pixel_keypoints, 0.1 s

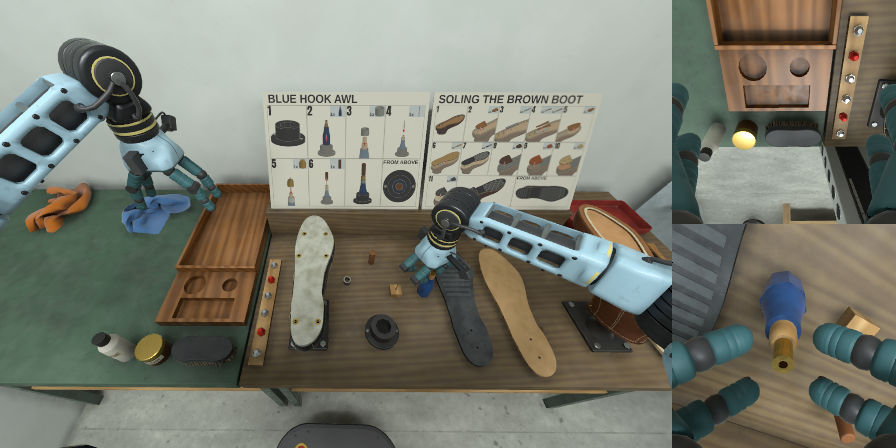R 219 122 636, 0 67 75, -87 36 -33, 30, tips 19 -23 109, 19 23 109, -19 23 109, -19 -23 109. L -304 -50 498, 0 67 74, 100 1 -1, 112, tips 19 66 131, 19 -66 131, -19 -66 131, -19 66 131. Base. Camera 624, 0 -67 -74

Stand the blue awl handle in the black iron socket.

R601528499593567498580577502t500503500i500497500m500497500r500503500 L309376499377460500310459500 B500500500
